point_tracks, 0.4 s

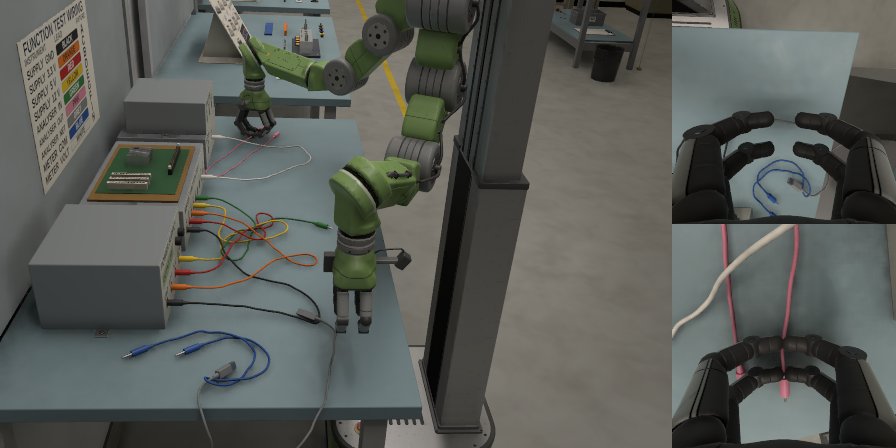R -244 -265 2034, -5 87 49, -94 -21 28, 0, tips 19 -7 130, 18 6 131, -18 8 129, -18 -8 129. L 23 164 1130, -5 87 49, 6 49 -87, 20, tips 18 18 130, 18 -18 131, -18 -18 130, -18 18 131. Base. Camera 781, 5 -87 -49
0: (253.7, 97.0, 1.975)
1: (257.1, 135.8, 2.031)
2: (251.1, 134.7, 2.036)
3: (0.019, -0.007, 0.130)
4: (0.018, 0.006, 0.131)
5: (-0.018, 0.008, 0.129)
6: (-0.018, -0.008, 0.129)
10: (353.4, 260.5, 1.071)
11: (349.7, 328.2, 1.112)
12: (347.9, 313.5, 1.147)
13: (0.018, 0.018, 0.130)
14: (0.018, -0.018, 0.131)
15: (-0.018, -0.018, 0.130)
16: (-0.018, 0.018, 0.131)
base: (0.000, 0.000, 0.000)

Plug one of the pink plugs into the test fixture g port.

0: (253.8, 90.2, 1.964)
1: (257.3, 129.3, 2.020)
2: (251.3, 128.2, 2.026)
3: (0.018, 0.003, 0.123)
4: (0.018, -0.010, 0.119)
5: (-0.018, -0.006, 0.121)
6: (-0.018, 0.005, 0.121)
10: (353.4, 260.5, 1.071)
11: (349.6, 328.4, 1.112)
12: (347.8, 313.4, 1.147)
